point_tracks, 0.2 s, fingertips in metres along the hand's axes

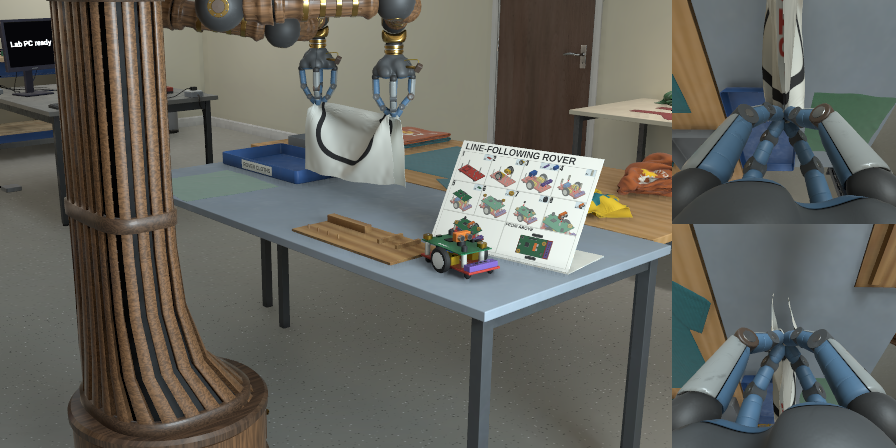R 182 -355 2704, 1 96 27, -100 -1 9, 6, tips 0 -13 179, 11 0 178, -1 13 177, -11 3 177. L -62 -433 2982, 1 96 27, -9 27 -96, 4, tips 0 13 179, 13 0 178, 0 -11 178, -10 -2 178. Base. Camera 1467, -1 -96 -27
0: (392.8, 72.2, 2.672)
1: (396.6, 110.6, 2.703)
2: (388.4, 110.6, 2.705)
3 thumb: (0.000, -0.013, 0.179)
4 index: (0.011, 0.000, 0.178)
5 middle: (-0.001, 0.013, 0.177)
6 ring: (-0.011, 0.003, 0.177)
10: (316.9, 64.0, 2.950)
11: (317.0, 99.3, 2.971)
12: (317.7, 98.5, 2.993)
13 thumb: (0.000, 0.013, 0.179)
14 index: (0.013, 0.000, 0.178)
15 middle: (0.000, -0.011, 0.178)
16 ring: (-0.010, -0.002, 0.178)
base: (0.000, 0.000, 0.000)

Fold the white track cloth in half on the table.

0: (391.5, 78.5, 2.673)
1: (394.7, 116.7, 2.706)
2: (388.3, 116.8, 2.707)
3 thumb: (0.000, 0.011, 0.162)
4 index: (-0.022, 0.000, 0.154)
5 middle: (0.000, -0.016, 0.155)
6 ring: (0.018, 0.000, 0.154)
10: (315.5, 70.0, 2.952)
11: (315.9, 105.1, 2.975)
12: (316.5, 104.3, 2.994)
13 thumb: (0.000, -0.011, 0.163)
14 index: (-0.020, 0.000, 0.154)
15 middle: (0.000, 0.022, 0.154)
16 ring: (0.024, 0.000, 0.153)
